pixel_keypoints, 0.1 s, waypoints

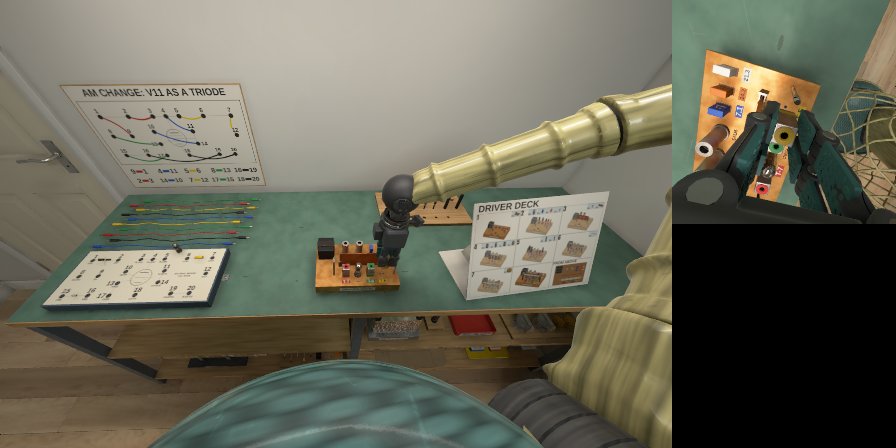R 146 97 683, 0 70 71, 3 71 -70, 21. Base. Camera 680, 0 -71 -71

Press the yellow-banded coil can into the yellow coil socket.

R555513517548550504549558525 B500500500
